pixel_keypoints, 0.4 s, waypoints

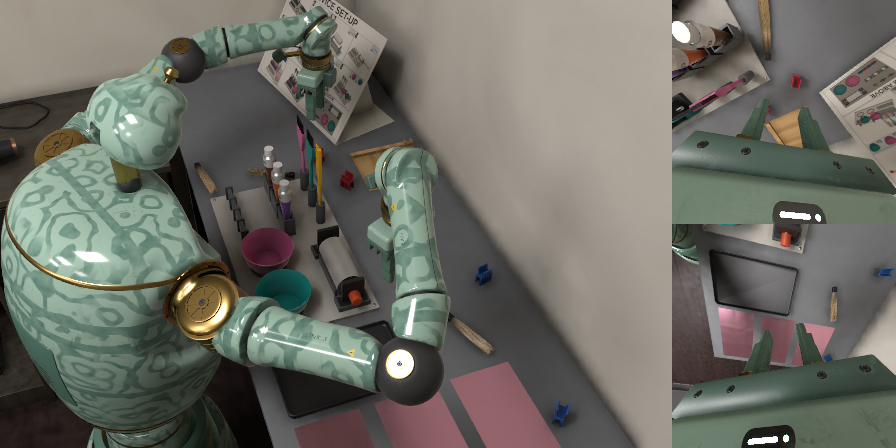R 104 74 1204, 0 71 70, 73 -48 49, 34. L -48 -269 1670, -3 72 70, 36 -64 68, 42. Base. Camera 1160, 0 -71 -70

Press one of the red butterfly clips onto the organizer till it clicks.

R565487500 L480309557484359554477381554 B500500500
